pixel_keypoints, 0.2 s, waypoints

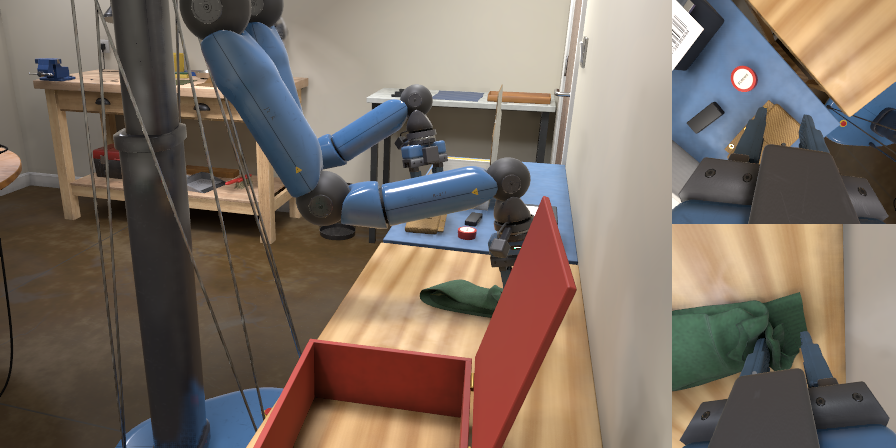R 344 134 1126, 22 94 25, 90 -10 -42, 42. L 223 -68 1482, 16 98 13, -94 19 -27, 43. Base. Camera 544, 0 -94 -34

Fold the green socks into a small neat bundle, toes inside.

R695498486676590492715594492 L585381500 B500500500
